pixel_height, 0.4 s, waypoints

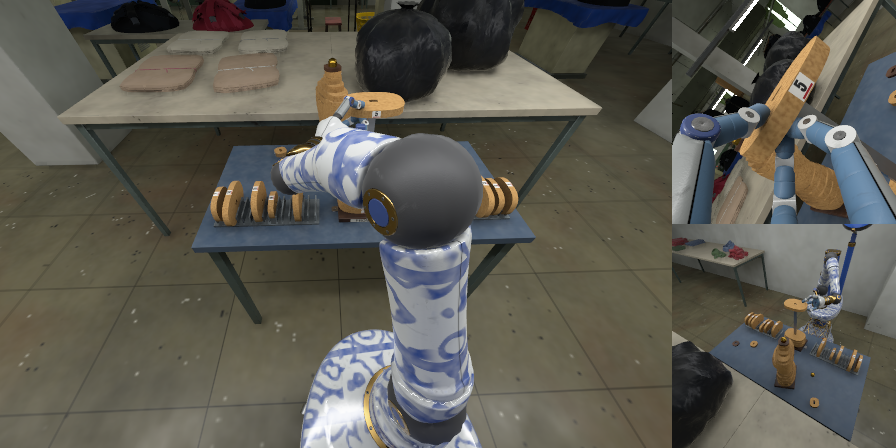R 59 287 599, 59 -9 80, 12 99 3, 11, tips 0 -22 146, 1 7 145, -9 6 143. Base. Head -7 49. Camera 644, 0 75 66, 100 0 0

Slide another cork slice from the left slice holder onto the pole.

R357144277500502504505t500497500i503501500m498502500 B500500500 E500500
